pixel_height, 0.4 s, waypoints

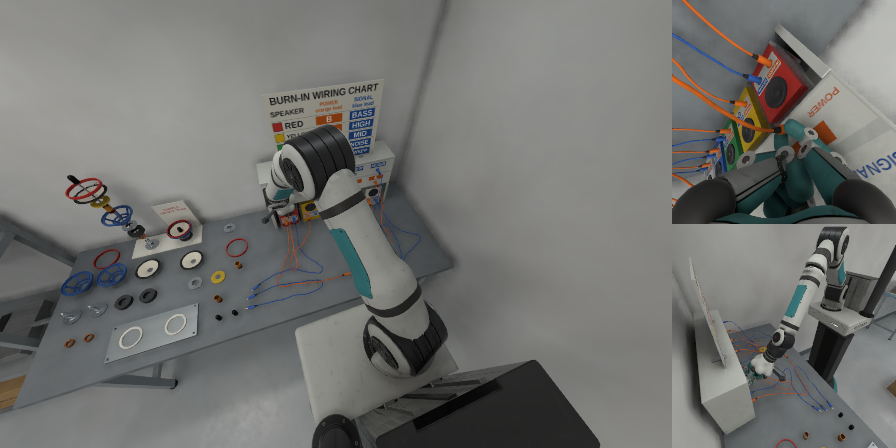R -219 738 667, -7 81 58, 7 -57 82, 24, tips 0 39 61, -16 11 74, 11 -2 137, -8 5 140, 12 1 75. Base. Camera 918, 0 80 61, 100 0 0

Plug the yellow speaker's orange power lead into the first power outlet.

R285204181501499499485t500497524i522487450m489504498r515498493l484504444
